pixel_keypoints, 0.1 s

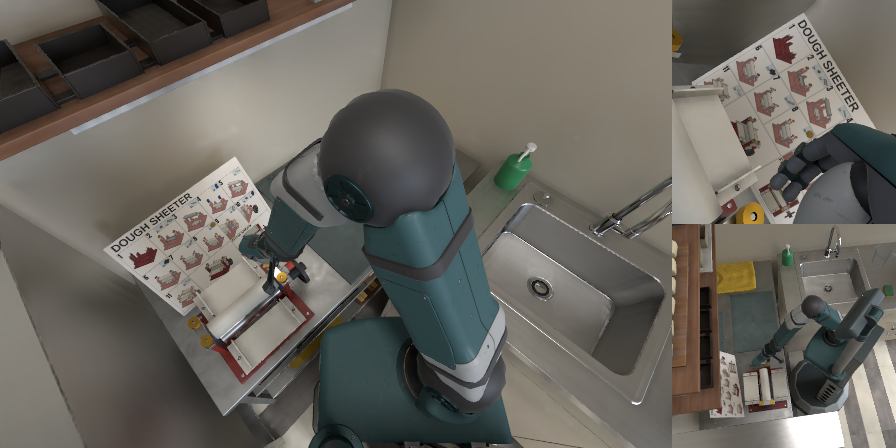R -184 91 753, 9 41 91, -90 -35 26, 39, tips 15 18 124, 24 72 125, 6 73 125. Base. Camera 917, 0 -53 -85

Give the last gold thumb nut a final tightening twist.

R413538523438555532420547523t500504500i500498500m500498500 B500500500
